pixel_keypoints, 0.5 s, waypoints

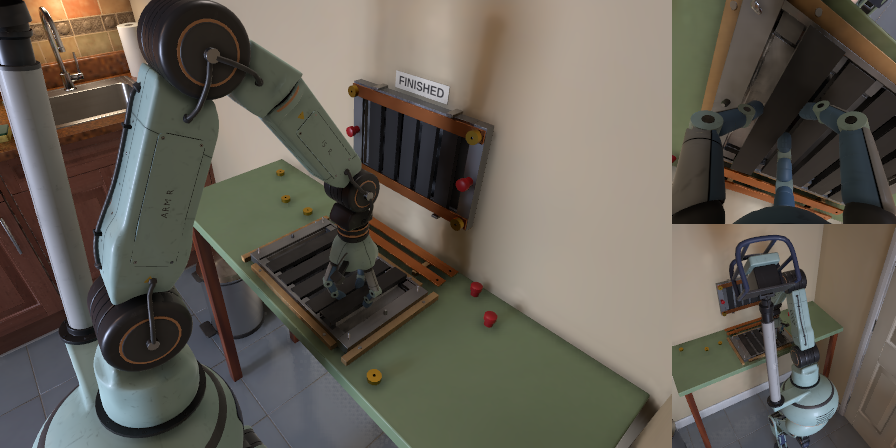R 40 142 878, 5 83 56, -63 -41 66, 42, tips 0 -34 146, 24 13 145, -22 13 146. Base. Camera 677, -2 -80 -59

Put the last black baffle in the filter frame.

R516539509526614515512597503t500509498i500496499m502493498 B500500500
